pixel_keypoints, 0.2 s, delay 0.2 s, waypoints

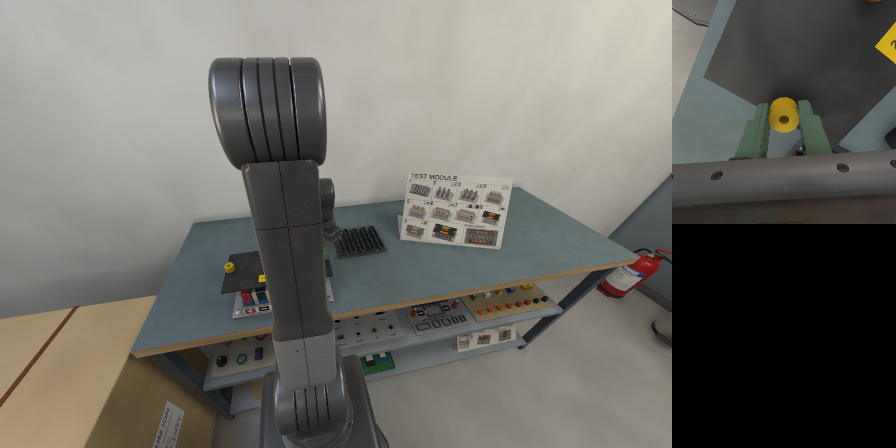R -40 94 735, 0 79 62, -75 -40 52, 25. Base. Head -11 38. Camera 684, 0 -79 -62

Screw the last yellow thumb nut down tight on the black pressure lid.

R485498501487547497488535503 B500500500
